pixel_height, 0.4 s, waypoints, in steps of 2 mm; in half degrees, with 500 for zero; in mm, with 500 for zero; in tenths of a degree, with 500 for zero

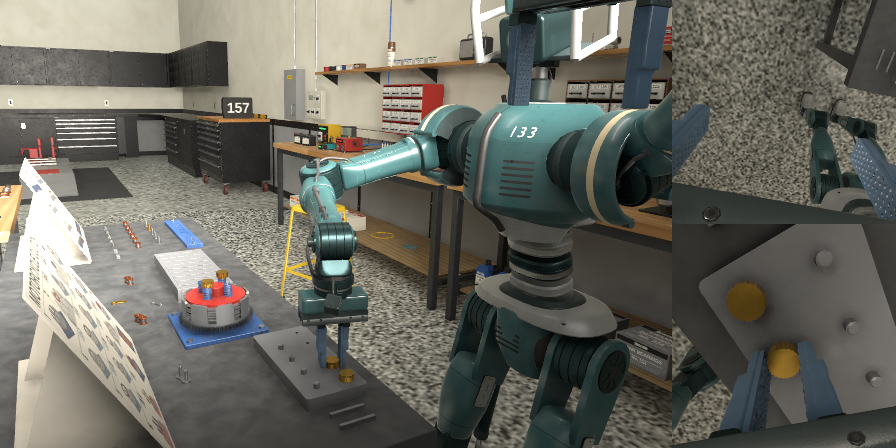R -1 437 831, 0 100 0, -97 0 -23, 23. L 206 -6 477, 0 100 0, -46 0 89, 110. Base. Camera 1355, 0 23 97, 100 -1 0

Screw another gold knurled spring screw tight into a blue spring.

R325342470500493500477 B500500500
